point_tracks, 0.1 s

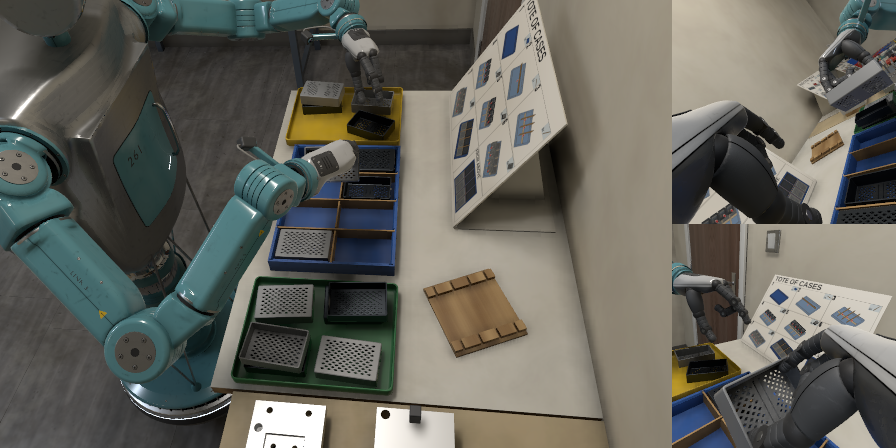R -5 -105 947, 4 2 100, 89 -45 -2, 42, tips 16 4 124, 20 88 127, 5 35 75. L 67 -255 1070, 22 95 23, -31 -16 94, 52, tips 15 -1 124, 15 -93 125, 6 -44 74. Base. Camera 826, -8 -64 -76
0: (329.1, 153.7, 0.827)
1: (316.6, 171.8, 0.948)
2: (348.1, 155.7, 0.946)
3: (0.016, 0.004, 0.124)
4: (0.020, 0.088, 0.127)
5: (0.005, 0.035, 0.075)
10: (356.1, 33.4, 1.042)
11: (362.3, 96.5, 1.104)
12: (375.8, 94.1, 1.036)
13: (0.015, -0.001, 0.124)
14: (0.015, -0.093, 0.125)
15: (0.006, -0.044, 0.074)
base: (0.000, 0.000, 0.000)

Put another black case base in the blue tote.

0: (320.2, 148.8, 0.845)
1: (307.3, 178.7, 0.962)
2: (343.9, 161.1, 0.964)
3: (0.015, -0.003, 0.123)
4: (0.020, 0.095, 0.126)
10: (358.3, 35.0, 1.051)
11: (361.9, 94.3, 1.129)
12: (377.5, 97.1, 1.065)
14: (0.015, -0.092, 0.125)
15: (0.006, -0.043, 0.073)
